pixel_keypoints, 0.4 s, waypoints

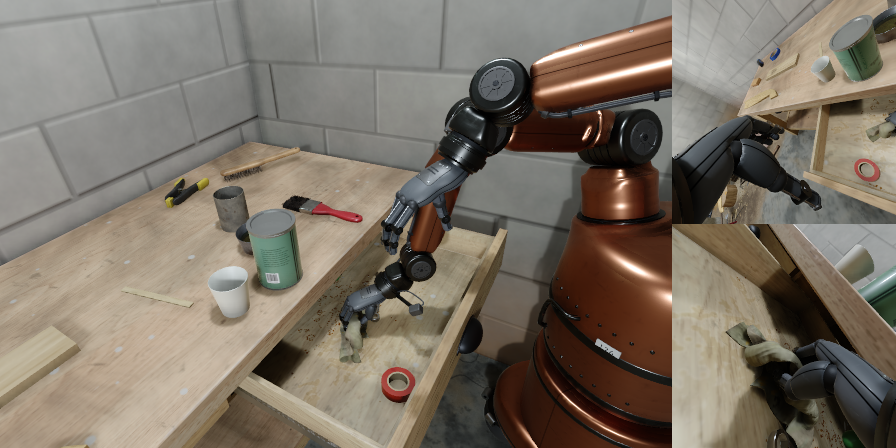R 48 240 932, -13 85 51, -98 -5 -16, 0, tips 18 46 99, 18 60 106, 4 54 106, -10 51 103. L 120 13 590, 7 84 53, 94 -23 24, 81, tips 13 10 103, 18 -89 104, 3 -89 105, -11 -90 102. Camera 718, -7 -84 -53

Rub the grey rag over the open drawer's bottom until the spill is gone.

R533575548526632547517629549t499520487i499478492m500487494r500500500 L583399500
